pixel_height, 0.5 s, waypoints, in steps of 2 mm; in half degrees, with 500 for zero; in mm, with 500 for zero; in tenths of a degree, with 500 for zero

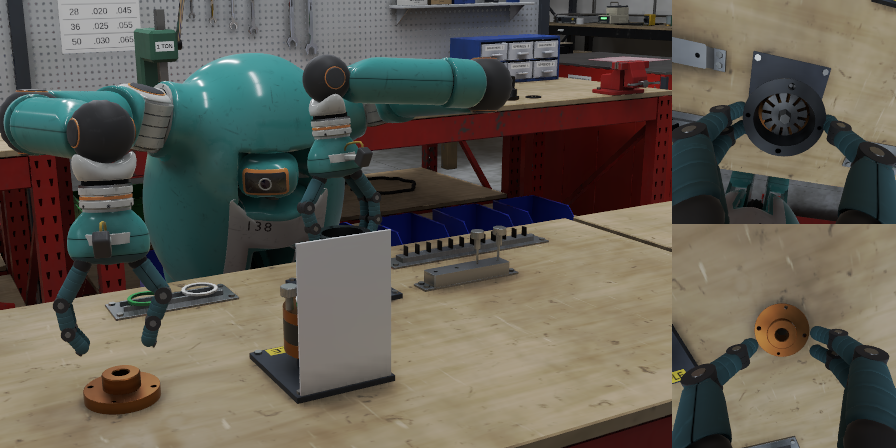R -261 384 963, 2 99 -14, -98 -1 -20, 58, tips 0 -38 145, 12 37 146, -12 37 146. L 2 364 1330, 8 99 -11, -82 0 -58, 80, tips 0 50 146, 12 -47 147, -12 -47 147. Base. Camera 1320, 0 26 97, 100 2 0

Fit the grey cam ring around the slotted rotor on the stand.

R114335468500500500501t500500500i500499500m500500500 L340238472500500500485t500478498i500517499m500517499
